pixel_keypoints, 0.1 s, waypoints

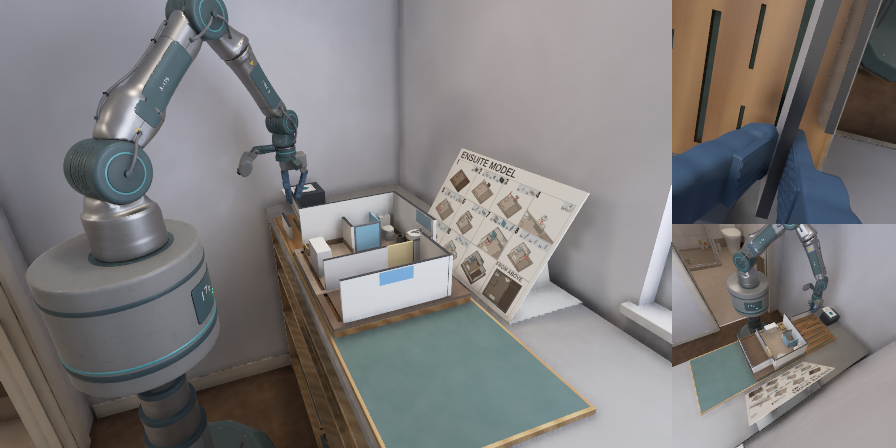R -145 -83 1335, 8 91 41, -96 18 -21, 7. Base. Camera 562, -7 -91 -41

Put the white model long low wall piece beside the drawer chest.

R450385469456441468451441472 B500501500
